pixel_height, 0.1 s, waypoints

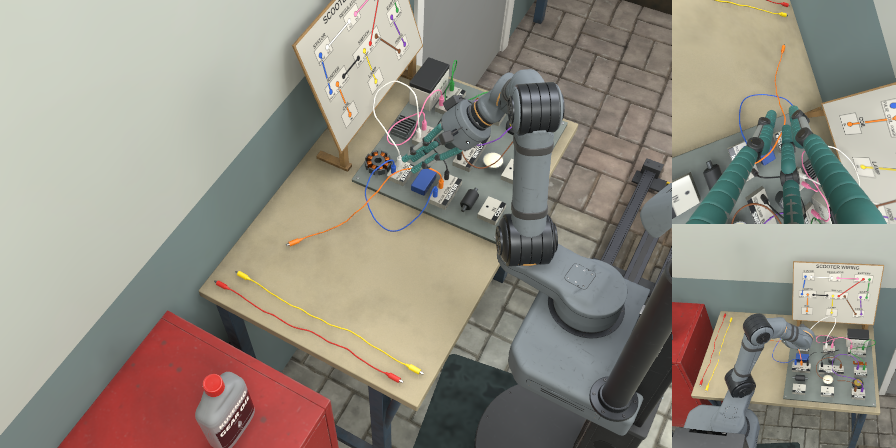R 90 1465 1204, -69 73 2, -73 -69 1, 24. Base. Camera 1653, -5 82 57, 100 6 0

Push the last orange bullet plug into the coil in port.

R385167188456532502500 B500499500
